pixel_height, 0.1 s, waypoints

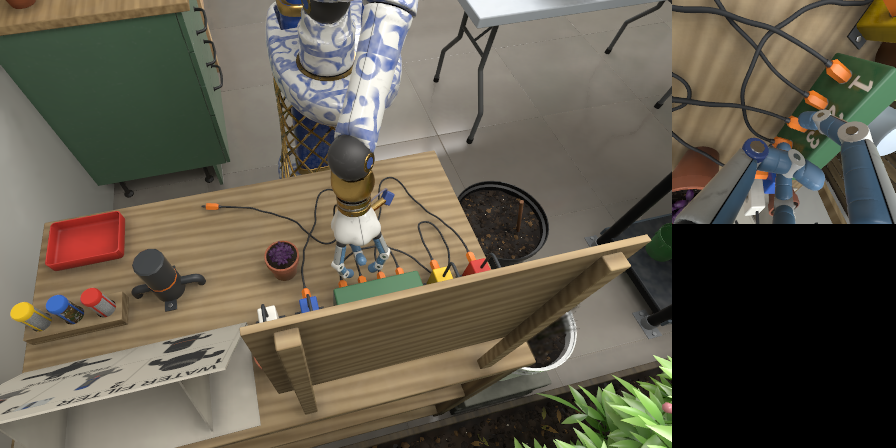R 47 745 364, 9 96 -28, 25 -30 -92, 37, tips 0 28 101, 23 13 147, -21 12 146. Base. Camera 818, 0 85 52, 100 0 0

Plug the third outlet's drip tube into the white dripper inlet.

R307227101493570500499t500500500i498500500m501499499 B500500500
